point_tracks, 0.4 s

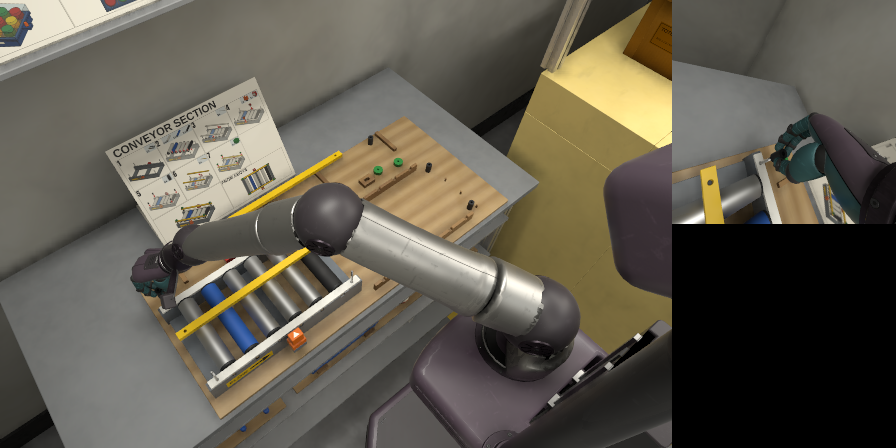R -387 146 1081, -5 52 85, -99 -12 2, 6, tips 15 36 124, 23 58 125, 6 57 126, -10 43 56, -22 42 51. Base. Camera 1130, -1 -56 -83
0: (143.1, 264.8, 0.979)
1: (164.4, 290.3, 1.081)
2: (152.5, 288.8, 1.081)
3: (0.015, 0.036, 0.124)
4: (0.023, 0.058, 0.125)
5: (0.006, 0.057, 0.126)
6: (-0.010, 0.043, 0.056)
7: (-0.022, 0.042, 0.051)
base: (0.000, 0.000, 0.000)

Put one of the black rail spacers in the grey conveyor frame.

0: (144.7, 267.8, 0.988)
1: (164.2, 292.6, 1.090)
2: (155.3, 291.5, 1.090)
3: (0.016, 0.050, 0.120)
4: (0.022, 0.051, 0.122)
5: (0.006, 0.051, 0.122)
6: (-0.011, 0.043, 0.056)
